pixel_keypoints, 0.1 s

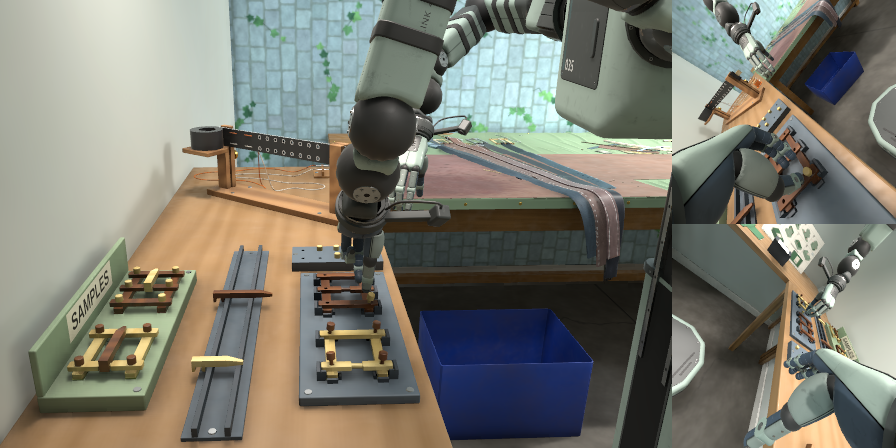R 142 -46 1112, 1 94 34, -38 32 -87, 81, tips 13 -10 103, 18 89 104, 3 90 105, -11 90 102. L 40 74 807, -1 94 34, 6 34 -94, 16, tips 13 -25 104, 20 -54 105, 5 -53 105, -8 -34 55. Base. Camera 399, 1 -94 -34

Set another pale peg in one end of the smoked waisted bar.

R578366500 L521437543520567544518554537t500500500i500500500m500500500r500500500 B500500500
